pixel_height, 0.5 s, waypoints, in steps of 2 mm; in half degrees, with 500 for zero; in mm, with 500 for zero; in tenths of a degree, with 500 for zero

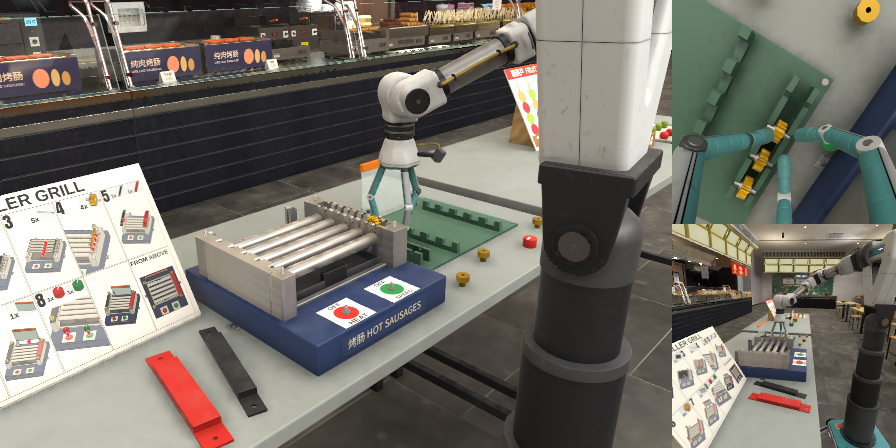R 123 481 1166, 0 100 -1, -72 -1 -69, 26, tips 0 -19 200, 17 10 200, -17 10 199. Base. Camera 1326, -1 37 93, 100 2 0

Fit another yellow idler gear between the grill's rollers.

R397238412501500500501t500500500i501500500m500500500 B500500500
